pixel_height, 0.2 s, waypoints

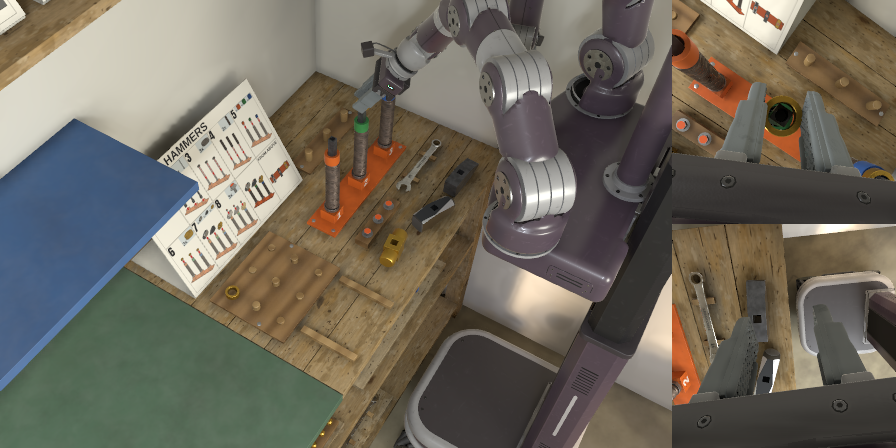R 400 1196 1292, 8 99 14, 89 -1 -46, 46. L 65 1169 1270, -59 81 7, 12 0 99, 29. Base. Camera 1452, 1 79 62, 100 -1 0

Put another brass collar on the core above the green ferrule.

R507103256501499500500 L360108258501500500472 B500500500
